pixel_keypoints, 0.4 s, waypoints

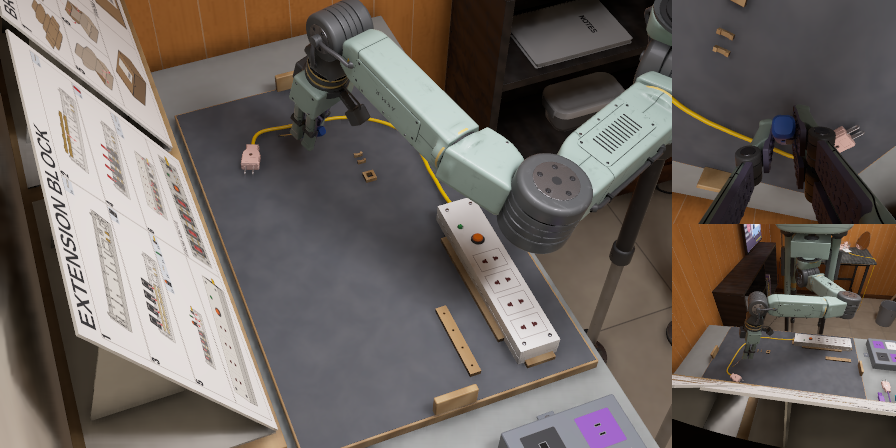R -41 -146 1491, -19 46 87, -70 55 -45, 15. Base. Camera 1124, -2 -65 -76

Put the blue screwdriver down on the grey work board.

R483300511484370507471384508 B500500500
